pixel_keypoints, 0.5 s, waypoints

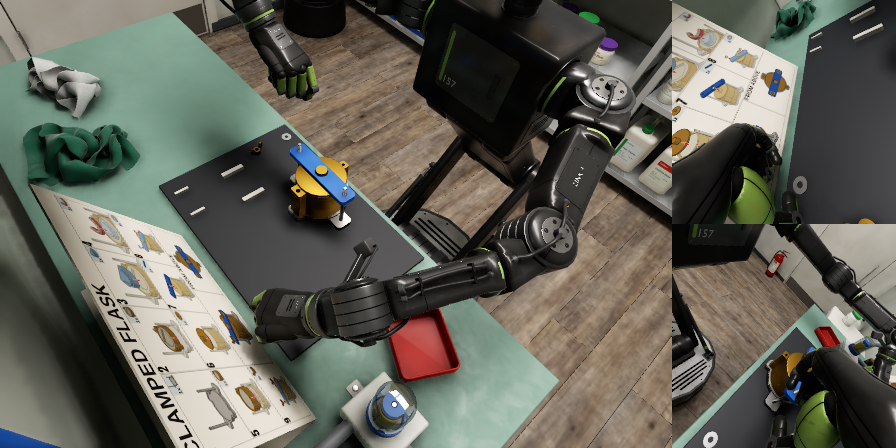R -86 -252 845, -7 59 80, 79 53 -32, 19, tips 16 23 106, 17 70 108, 7 44 74, -10 40 66, -22 39 60. L -83 166 706, -10 56 82, 94 32 -10, 19, tips 17 -23 107, 17 -71 107, 6 -44 74, -11 -40 66, -22 -38 60. Base. Camera 1618, 7 -57 -82

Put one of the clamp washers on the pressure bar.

R445193515437277509457280524t500500500i499500500m500500500l500500500 L449603500458655501440644500t500500500i500500500m499500500r501500500l500499500 B500500500
